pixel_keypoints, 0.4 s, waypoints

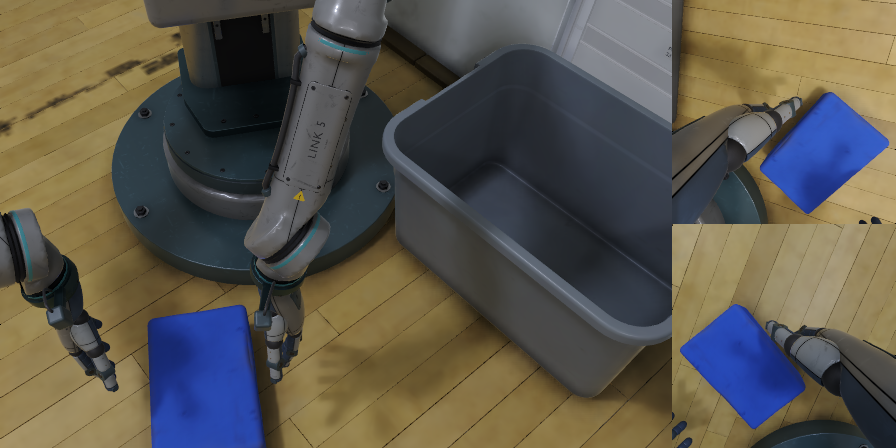R -261 144 919, 75 17 64, -55 71 45, 23, tips 69 88 87, 31 122 108, 6 131 115, -20 123 109, -44 104 95. L -126 146 914, -75 41 52, -66 -42 -62, 23, tips 69 -88 87, 31 -122 109, 6 -131 114, -20 -122 109, -44 -105 95. Camera 994, 0 -61 -79

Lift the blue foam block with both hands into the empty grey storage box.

R210649516309642507296675512t499500500i500500500m500500500r500500500l500501500 L461625514384665511405679509t500501500i500500500m500500500r500500500
